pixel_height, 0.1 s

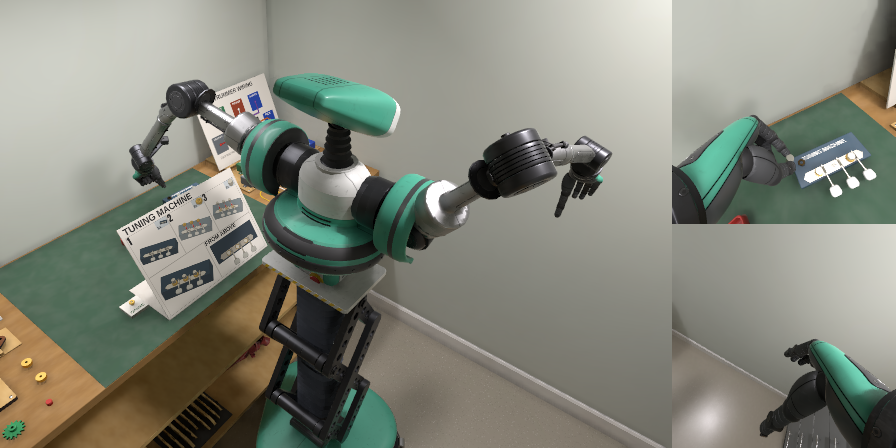R 621 674 966, 0 100 0, 60 0 80, 96, tips 15 -12 123, 21 106 124, 4 106 125, -13 107 122, -28 104 102. L -598 979 1422, 33 92 22, 76 -12 -64, 1, tips 16 -35 125, 16 -58 126, 7 -44 68, -10 -41 60, -21 -41 55. Base. Camera 1092, 3 62 78, 100 -5 0

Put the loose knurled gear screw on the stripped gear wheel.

R564201418 L160182114509503491499t501493498i501506498m500500500r500500500l501501500 B500500500
